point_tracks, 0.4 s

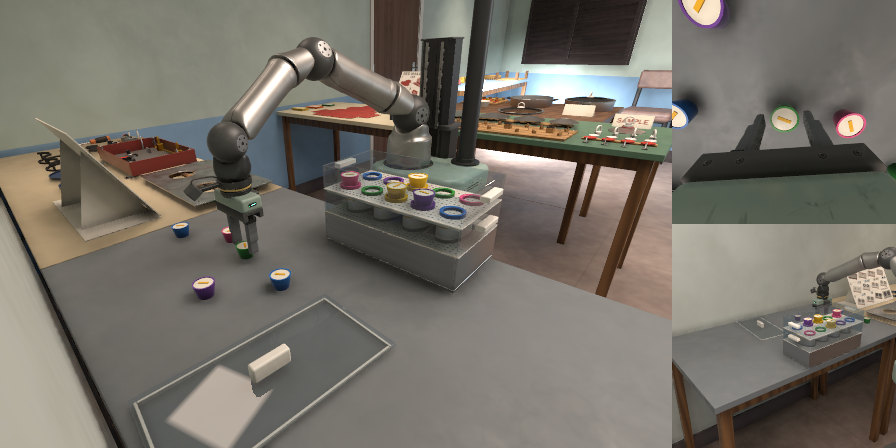R -202 42 788, 4 90 43, -71 -28 64, 55. Base. Camera 405, -4 -90 -43
0: (235.4, 191.1, 0.736)
1: (253.6, 247.3, 0.764)
2: (235.0, 236.7, 0.812)
base: (0.000, 0.000, 0.000)

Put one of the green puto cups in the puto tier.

0: (235.8, 193.8, 0.738)
1: (254.0, 249.7, 0.766)
2: (235.5, 239.0, 0.814)
